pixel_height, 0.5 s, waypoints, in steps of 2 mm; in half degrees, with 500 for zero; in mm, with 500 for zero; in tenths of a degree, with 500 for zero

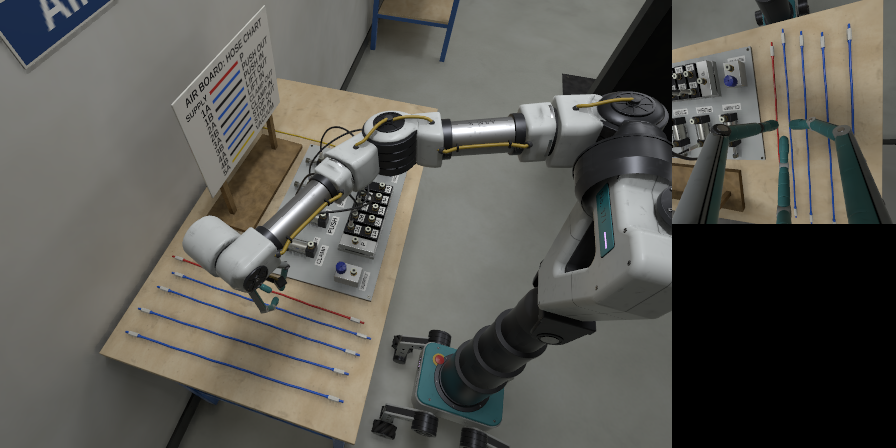R -146 816 363, 19 97 15, -79 24 -57, 19, tips 0 -16 199, 14 8 200, -14 8 199. Base. Camera 1841, 0 83 56, 100 1 0

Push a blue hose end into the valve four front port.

R287297492502584494501t500500500i500500500m500500501 B500500500
